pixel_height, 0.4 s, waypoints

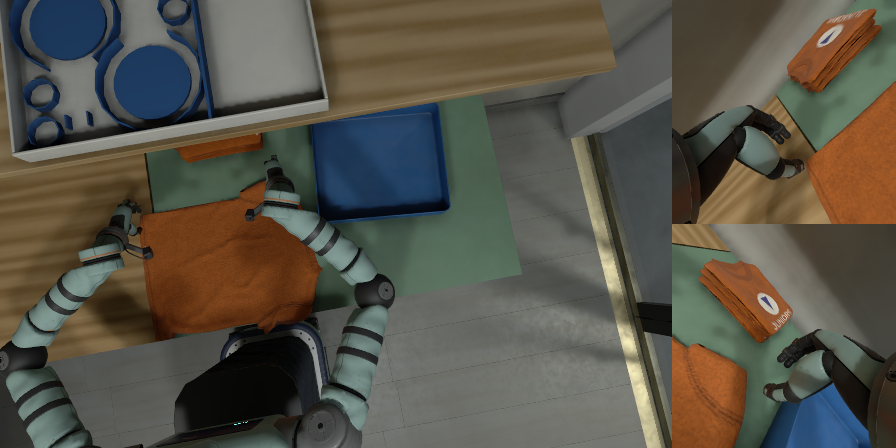R -149 1115 243, -1 100 2, -22 -3 98, 35, tips 13 16 104, 18 63 105, 4 65 105. L -491 1117 136, -1 100 3, 17 3 -98, 34, tips 13 -17 104, 17 -63 105, 4 -64 105. Base. Camera 1244, 0 99 11, 100 0 0

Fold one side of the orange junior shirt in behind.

R268174102497505499499t500500500i500499500m500498500 L130214102496500499500t500502500i500501500m500501500 B500500500
